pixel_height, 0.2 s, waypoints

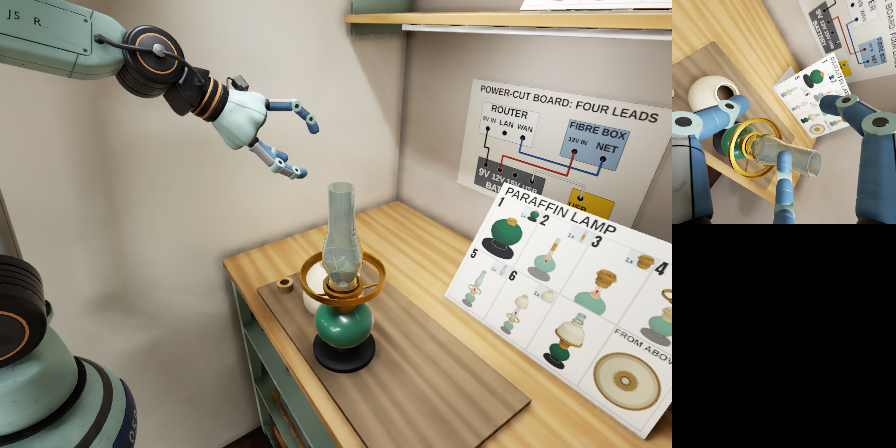R -73 212 619, 70 62 36, 68 -39 -62, 78, tips 0 -47 147, 41 24 147, -41 24 147. Camera 613, -1 50 87, 100 2 0

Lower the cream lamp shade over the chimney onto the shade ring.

R294164366500488500499t500500500i500500500m500500500
